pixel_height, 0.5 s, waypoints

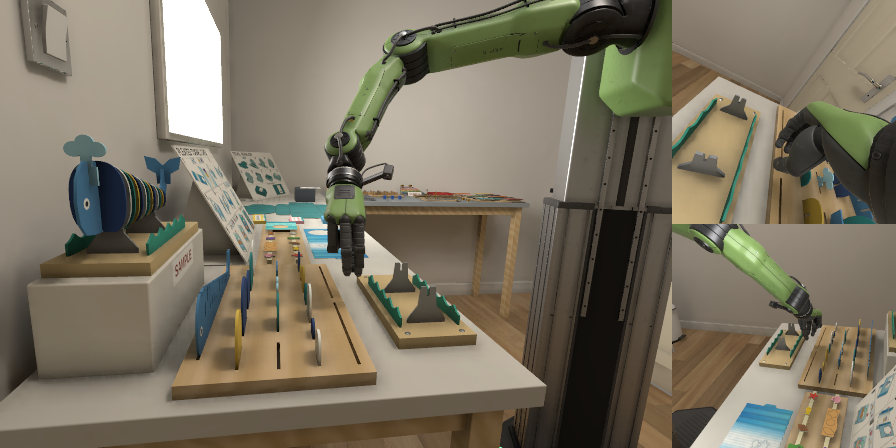R 33 174 571, 4 99 -11, -8 -11 -99, 14, tips 15 32 125, 24 61 125, 6 61 125, -10 40 66. Base. Camera 250, 1 18 98, 100 -3 0

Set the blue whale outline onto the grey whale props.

R338269080500548525499t500500500i500500500m500500500r500500500 B500500500
